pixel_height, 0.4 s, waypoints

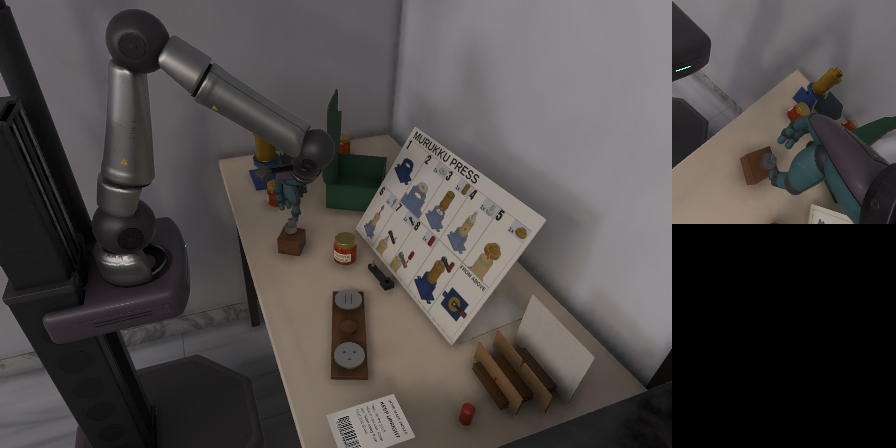R -105 616 893, 0 100 0, -49 0 87, 40, tips 15 19 124, 24 75 126, 6 74 125, -10 40 67, -21 39 60. Base. Camera 731, 0 59 81, 100 -1 0

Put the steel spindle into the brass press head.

R290224071500500500499t500500500i500500500m500500500r500500500l500500500 B500500500
